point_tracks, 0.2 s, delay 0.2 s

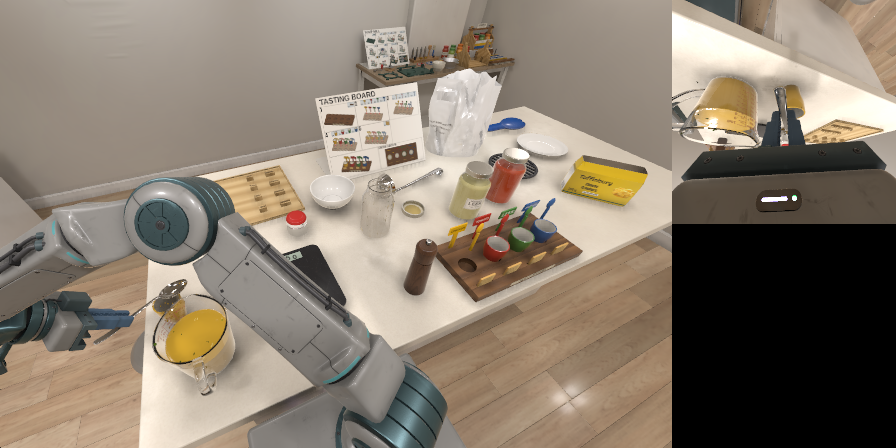R -421 187 567, 39 28 88, -79 -39 48, 9. Base. Head -24 44. Camera 641, 0 -72 -69
0: (43.8, 318.6, 0.462)
1: (125.0, 321.7, 0.560)
2: (118.6, 313.6, 0.574)
base: (0.000, 0.000, 0.000)
head: (-0.418, 0.767)

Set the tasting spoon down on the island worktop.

0: (82.2, 279.6, 0.521)
1: (150.6, 296.3, 0.603)
2: (149.8, 289.6, 0.617)
